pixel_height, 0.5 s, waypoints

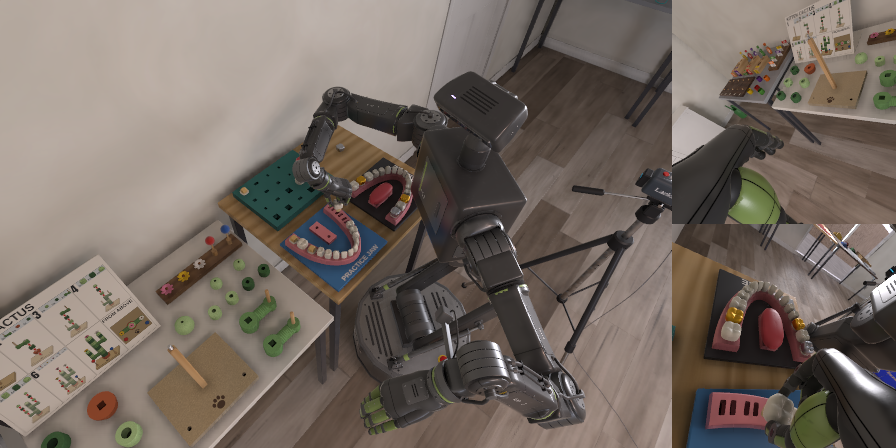R 18 1011 861, -1 100 0, 95 1 30, 16, tips 15 24 124, 15 67 125, 7 45 64, -10 43 57, -22 42 52. L 121 796 185, 0 100 0, 98 0 18, 96, tips 15 12 123, 21 -106 124, 4 -106 125, -13 -107 122, -28 -104 102. Base. Camera 1124, 1 80 61, 100 -1 0

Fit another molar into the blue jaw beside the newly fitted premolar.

R344211083500468500485t500506499i501493498m500500500r500499500l501499500 L395401327 B500500500
